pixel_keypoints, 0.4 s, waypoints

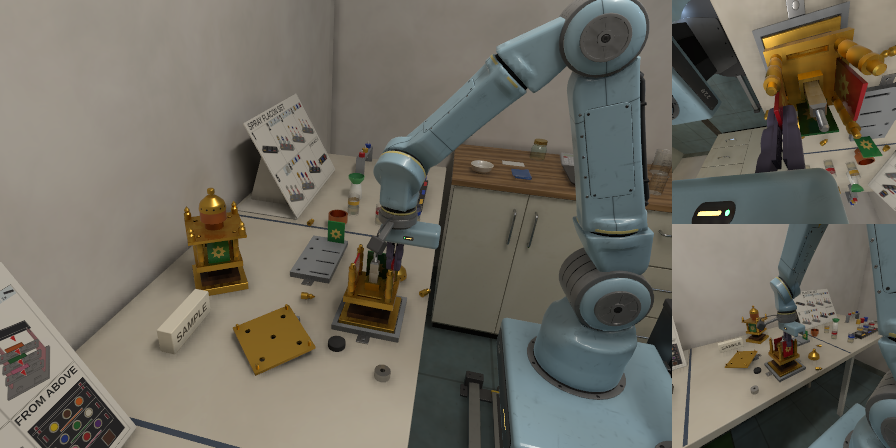R 108 74 854, -3 88 47, -96 -15 23, 3. Base. Camera 590, 3 -89 -46

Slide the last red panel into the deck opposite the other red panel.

R561475503559561503551558502 B500500500
